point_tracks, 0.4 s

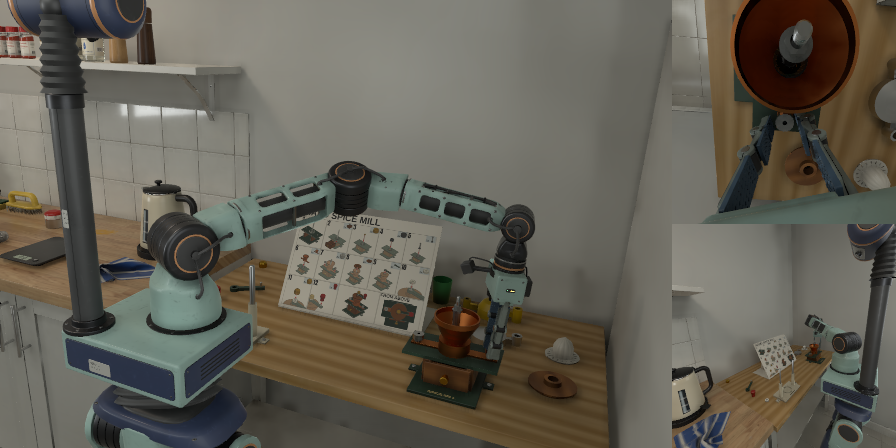R 340 262 1220, -9 94 33, 7 -32 94, 33. Base. Camera 706, 3 -96 -29
0: (501.7, 293.9, 1.181)
1: (493.5, 350.0, 1.195)
2: (488.9, 337.1, 1.246)
base: (0.000, 0.000, 0.000)

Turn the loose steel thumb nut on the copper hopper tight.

0: (504.7, 289.2, 1.178)
1: (495.4, 345.3, 1.192)
2: (489.8, 332.3, 1.243)
